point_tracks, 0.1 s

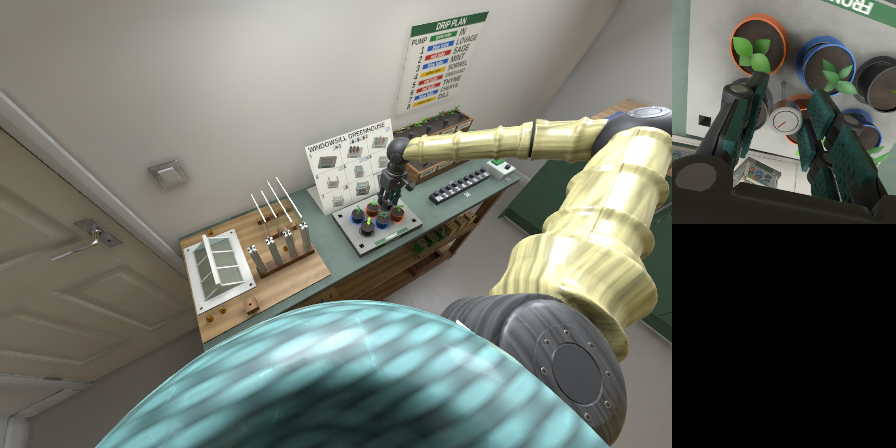R 207 -93 937, 0 61 80, -88 38 -29, 38. Base. Head -25 53. Camera 1667, 0 -60 -80
0: (392.7, 176.7, 0.842)
1: (392.8, 197.1, 0.946)
2: (380.9, 202.3, 0.929)
base: (0.000, 0.000, 0.000)
head: (-0.436, 0.926)

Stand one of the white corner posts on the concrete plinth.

0: (393.1, 174.9, 0.835)
1: (393.1, 195.6, 0.939)
2: (381.1, 200.8, 0.922)
head: (-0.433, 0.925)
